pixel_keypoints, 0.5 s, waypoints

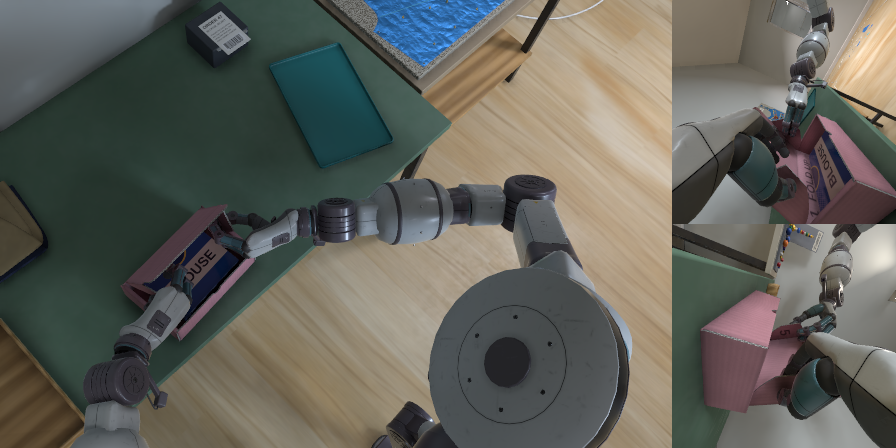R -249 -9 1486, -87 -41 27, -49 66 -57, 0, tips 21 52 150, 29 69 153, 6 71 153. L -344 134 1382, -28 -30 91, -68 73 3, 37, tips 21 -29 153, 30 -86 154, 6 -87 155. Base. Camera 1509, 11 -39 -91

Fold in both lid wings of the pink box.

R434536513390494508385504508t507520491i500487494m500495498 L326683461307656462334614461t501512500i500491500m500492500 B500500500
